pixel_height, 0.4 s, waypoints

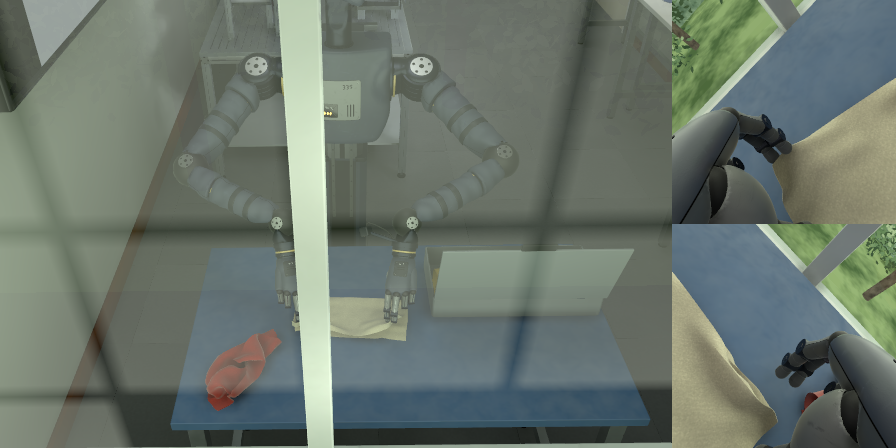R -113 1209 1251, 0 100 0, 20 0 -98, 62, tips 15 9 125, 24 85 126, 6 85 125, -10 40 66, -21 39 60. L 126 1208 1242, 0 100 0, 19 0 98, 62, tips 15 -9 124, 24 -86 125, 6 -85 125, -10 -40 66, -22 -39 60. Base. Camera 1272, -1 60 80, 100 2 0

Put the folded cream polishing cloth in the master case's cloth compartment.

R308282096500449500503t500498500i500502500m500501500r500500500l501500499 L382297097500550500504t500502500i500499500m500499500r500500500l501500500 B500500500
